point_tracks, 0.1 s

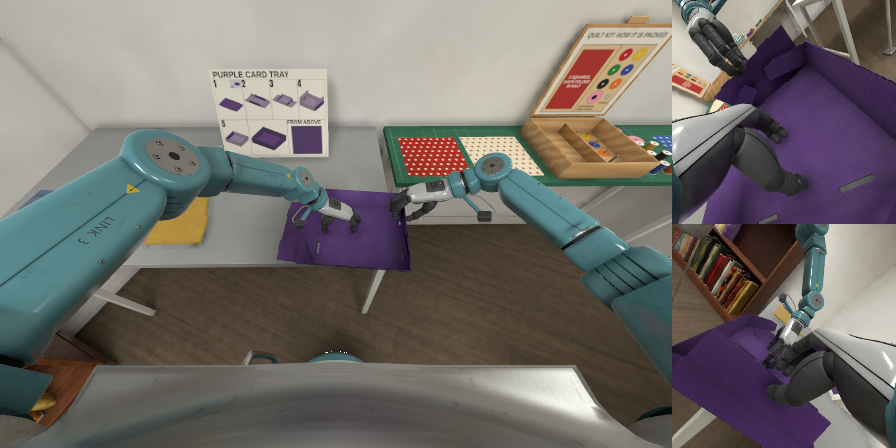R 183 -23 615, -30 52 80, -95 -25 -19, 26, tips 16 26 125, 21 67 125, 4 67 125. L 11 19 699, 1 57 82, -100 7 -4, 65, tips 15 -7 124, 21 -86 125, 4 -87 125. Base. Head 0 55. Camera 600, 0 -57 -82
0: (429.7, 186.0, 0.519)
1: (409.3, 216.7, 0.619)
2: (394.2, 212.3, 0.611)
3: (0.016, 0.026, 0.125)
4: (0.021, 0.067, 0.125)
5: (0.004, 0.067, 0.125)
10: (338.7, 204.6, 0.600)
11: (324.9, 230.0, 0.697)
12: (351.9, 228.0, 0.701)
13: (0.015, -0.007, 0.124)
14: (0.021, -0.086, 0.125)
15: (0.004, -0.087, 0.125)
base: (0.000, 0.000, 0.000)
head: (0.000, 0.961)

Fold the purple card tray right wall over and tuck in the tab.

0: (422.7, 186.0, 0.524)
1: (405.1, 216.9, 0.624)
2: (390.5, 213.4, 0.617)
3: (0.015, 0.029, 0.124)
5: (0.004, 0.068, 0.125)
10: (338.1, 206.4, 0.606)
11: (324.8, 231.3, 0.703)
12: (350.6, 229.6, 0.706)
13: (0.013, -0.010, 0.124)
15: (0.004, -0.086, 0.127)
